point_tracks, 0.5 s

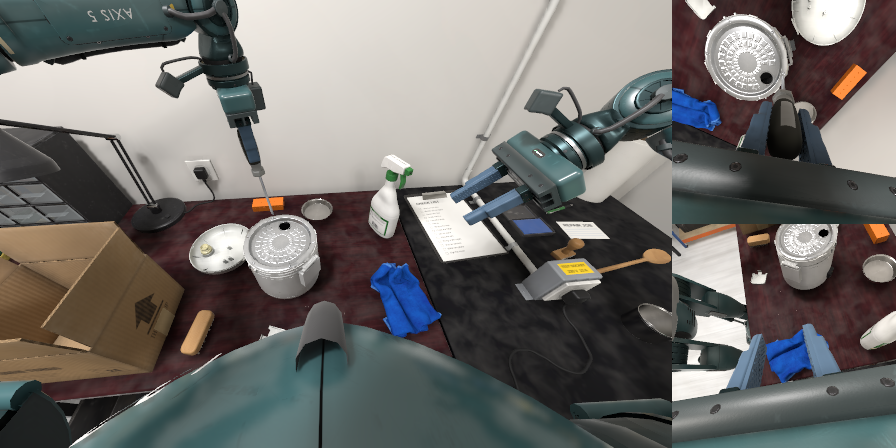R 212 -30 365, -71 51 49, -5 -74 68, 42. L -169 -146 448, 0 67 74, -43 -67 60, 28. Base. Head -2 47. Camera 577, 0 -68 -74
0: (552.6, 156.7, 0.306)
1: (474.3, 218.5, 0.344)
2: (457.2, 192.6, 0.386)
10: (229.2, 81.8, 0.359)
11: (248.0, 144.5, 0.462)
12: (252.8, 155.8, 0.434)
base: (0.000, 0.000, 0.000)
head: (-0.044, 0.827)

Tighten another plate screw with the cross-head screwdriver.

0: (552.5, 156.7, 0.306)
1: (474.2, 218.5, 0.344)
2: (457.1, 192.6, 0.386)
10: (226.6, 83.4, 0.359)
11: (247.3, 148.8, 0.454)
12: (249.3, 153.8, 0.442)
